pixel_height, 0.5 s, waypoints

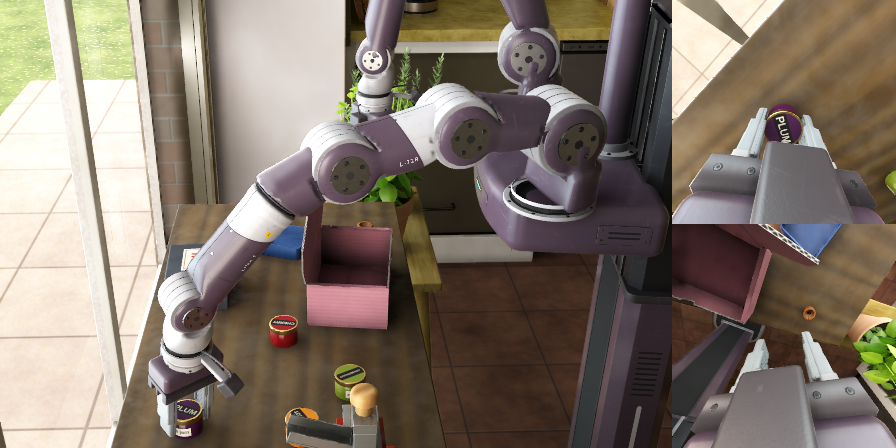R 76 689 1531, 1 100 0, -49 1 87, 50. L -221 842 977, -11 98 13, 76 0 64, 47. Base. Camera 871, 0 47 88, 100 0 0

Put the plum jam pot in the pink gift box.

R373165182 L218369090500508500489 B500500500
